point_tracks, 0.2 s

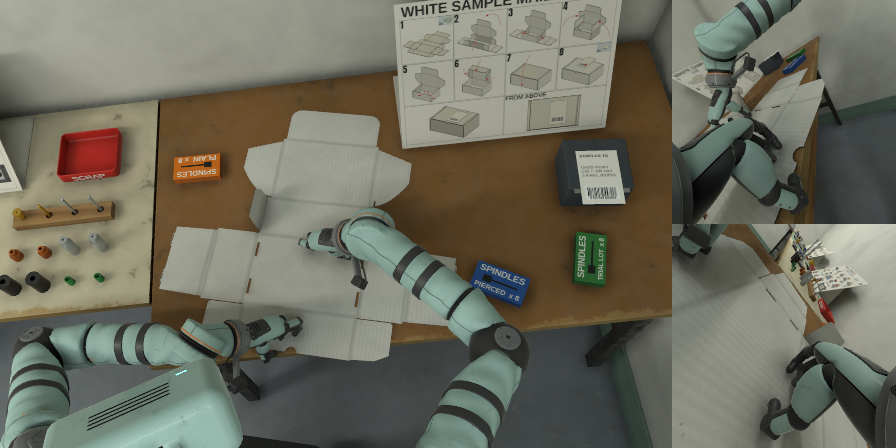R -17 56 1297, 11 29 95, -95 -25 19, 26, tips 14 13 90, 13 66 92, 5 37 62. L -93 225 1224, 31 48 82, -73 67 -12, 25, tips 14 -13 90, 13 -65 91, 5 -36 62. Base. Camera 1189, -9 -43 -90
0: (317.9, 234.6, 1.183)
1: (337.2, 254.4, 1.292)
2: (315.3, 248.3, 1.301)
3: (0.014, 0.013, 0.090)
4: (0.013, 0.066, 0.092)
5: (0.005, 0.037, 0.062)
10: (259.4, 320.2, 1.126)
11: (276.3, 351.9, 1.222)
12: (294.1, 335.2, 1.227)
13: (0.014, -0.013, 0.090)
14: (0.013, -0.065, 0.091)
15: (0.005, -0.036, 0.062)
base: (0.000, 0.000, 0.000)

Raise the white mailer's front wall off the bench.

0: (318.7, 237.0, 1.192)
1: (338.3, 256.9, 1.301)
2: (315.8, 250.5, 1.310)
3: (0.018, 0.013, 0.092)
4: (0.013, 0.068, 0.094)
10: (260.6, 316.3, 1.131)
11: (277.3, 348.1, 1.227)
12: (295.0, 331.5, 1.232)
13: (0.013, -0.013, 0.090)
14: (0.013, -0.065, 0.092)
